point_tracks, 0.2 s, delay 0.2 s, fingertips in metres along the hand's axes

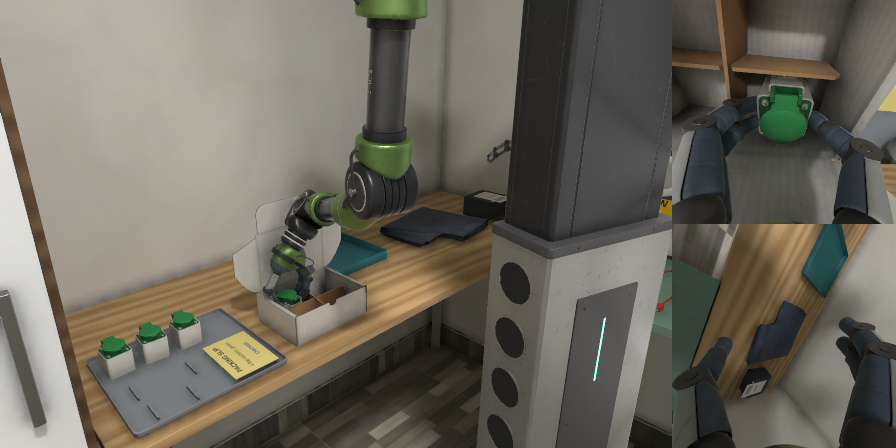R 480 -145 1390, -56 60 57, -79 -60 -14, 118, tips 0 -68 146, 12 67 147, -12 67 147. L -120 182 1246, -6 89 45, -76 25 -59, 49, tips 0 33 145, 12 -33 146, -12 -33 146. Base. Camera 653, -3 -94 -35
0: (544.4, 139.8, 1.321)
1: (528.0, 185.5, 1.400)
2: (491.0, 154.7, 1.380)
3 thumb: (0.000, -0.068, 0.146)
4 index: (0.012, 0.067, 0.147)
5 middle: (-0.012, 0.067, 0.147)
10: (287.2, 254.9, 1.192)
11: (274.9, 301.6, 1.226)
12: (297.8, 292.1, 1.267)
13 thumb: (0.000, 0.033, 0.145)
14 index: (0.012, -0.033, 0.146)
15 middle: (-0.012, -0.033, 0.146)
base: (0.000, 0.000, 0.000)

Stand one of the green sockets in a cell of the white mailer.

0: (544.3, 139.8, 1.322)
1: (527.9, 185.4, 1.400)
2: (491.0, 154.8, 1.380)
4 index: (0.012, 0.066, 0.147)
5 middle: (-0.012, 0.066, 0.147)
10: (287.1, 255.1, 1.192)
11: (274.1, 302.2, 1.225)
12: (298.4, 292.1, 1.268)
13 thumb: (0.000, 0.034, 0.145)
14 index: (0.012, -0.035, 0.146)
15 middle: (-0.012, -0.035, 0.146)
